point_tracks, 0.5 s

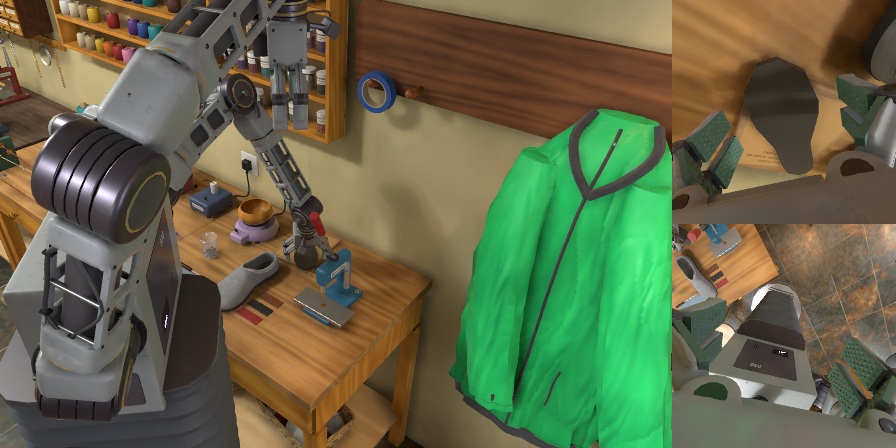R -75 -177 860, -2 82 57, 12 57 -81, 112. L -99 98 1781, -6 59 80, -99 7 -13, 106. Camera 2002, 2 -82 -57
0: (285.2, 34.4, 0.792)
1: (285.7, 95.8, 0.914)
2: (289.9, 129.3, 0.807)
10: (305.5, 231.7, 1.685)
11: (285.7, 254.4, 1.773)
12: (323.8, 251.3, 1.789)

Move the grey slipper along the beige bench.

0: (284.9, 34.4, 0.792)
1: (285.6, 95.7, 0.914)
2: (289.8, 129.3, 0.807)
10: (302.0, 221.9, 1.655)
11: (282.5, 245.2, 1.745)
12: (321.4, 243.3, 1.757)
